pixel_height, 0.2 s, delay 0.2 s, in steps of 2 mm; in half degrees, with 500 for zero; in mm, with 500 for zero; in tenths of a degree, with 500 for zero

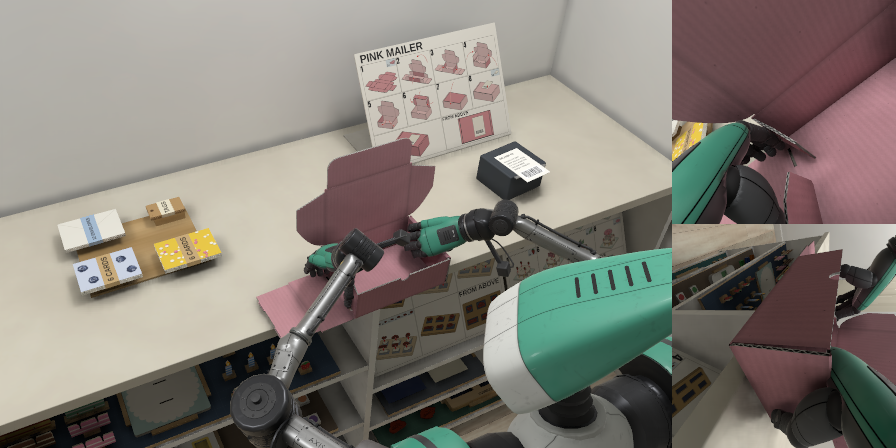R 204 1068 1133, -32 71 63, -90 -1 -44, 4, tips 13 36 123, 20 55 124, 4 56 124, -13 56 122, -27 56 109. L 21 1056 1005, -2 100 -1, 48 1 -88, 87, tips 14 4 124, 20 -98 125, 4 -98 125, -12 -99 122, -28 -99 105. Base. Camera 1890, 1 66 75, 100 -2 0

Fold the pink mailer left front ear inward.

R417251403502500501496t506527488i500487494m500494497r501497499l501499500 L353277416501501500501t502500500i501500500m500500500r500500500l500500500 B500500500
